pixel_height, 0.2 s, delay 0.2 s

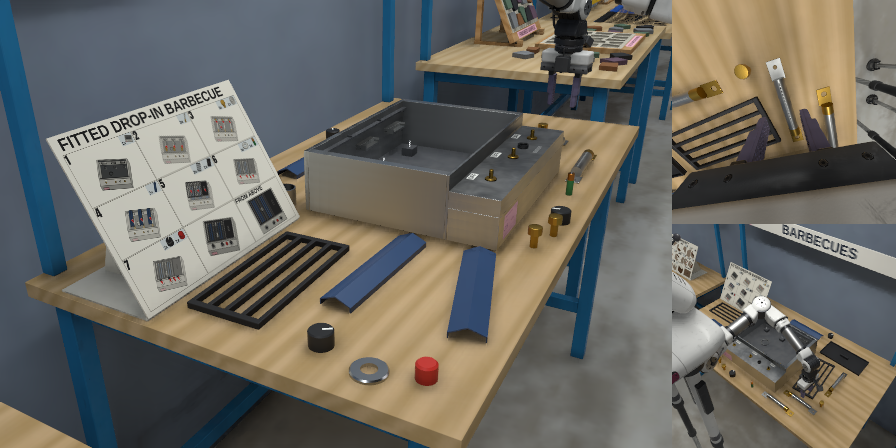R 549 419 1613, 0 100 -1, 83 0 -56, 44. Base. Camera 543, -1 42 91, 100 2 0

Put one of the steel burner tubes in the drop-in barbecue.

R563108098501493500500 B500500500
